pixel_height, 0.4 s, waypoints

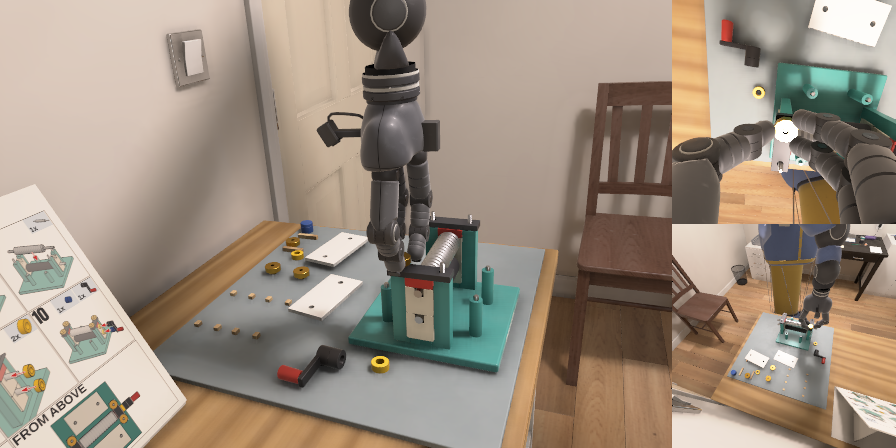R 51 281 584, 1 100 -1, 37 0 93, 15, tips 0 -20 177, 15 18 178, -15 17 178. Camera 429, -3 38 92, 100 8 0

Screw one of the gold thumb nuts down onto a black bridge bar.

R398249146501594499485t500512495i500491497m500493497
